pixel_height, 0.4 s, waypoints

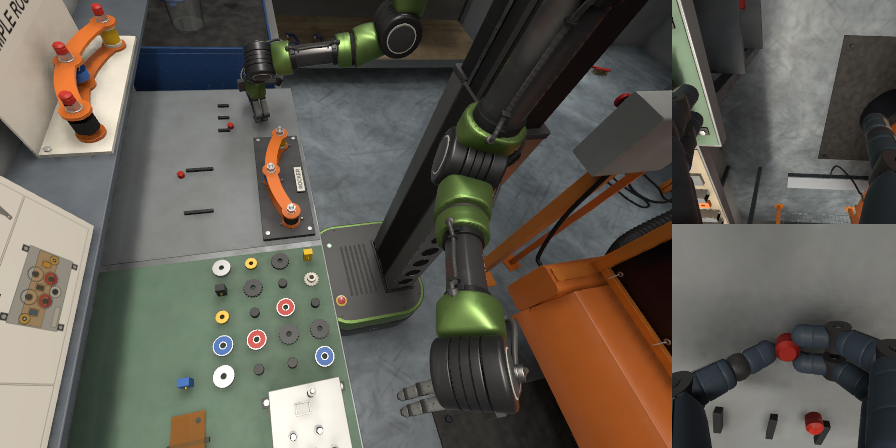R -167 700 824, 0 100 1, 47 1 -88, 10, tips 0 -14 130, 12 14 131, -12 13 131. L 257 571 32, -1 100 -9, 99 2 13, 126, tips 0 75 145, 12 -74 147, -12 -74 147. Base. Camera 702, 10 84 53, 99 -12 0

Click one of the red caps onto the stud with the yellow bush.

R256114005500500500490t500508495i500494497m500495498 L447396131500500500500 B500500500
